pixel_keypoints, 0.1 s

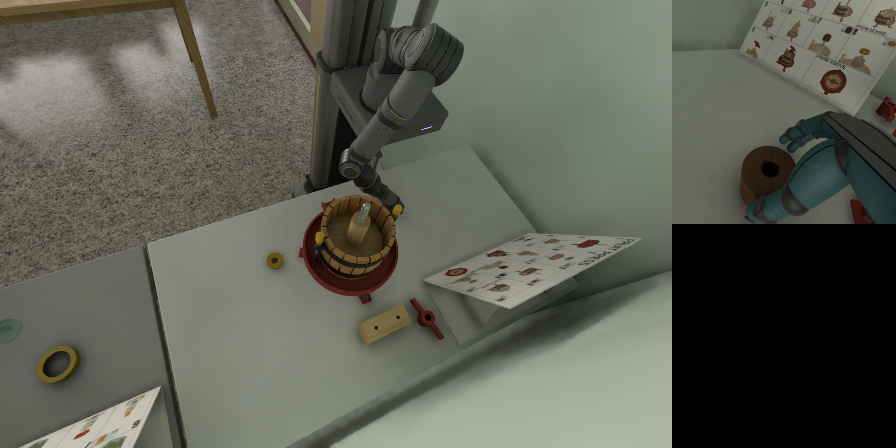R 173 -73 966, 27 13 95, 67 69 -28, 67, tips 13 0 105, 20 80 106, 5 79 105. Base. Camera 832, 11 -47 -88

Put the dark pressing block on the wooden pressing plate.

R549453513545453510563478514t500505500i500498500m500495500 B500500500
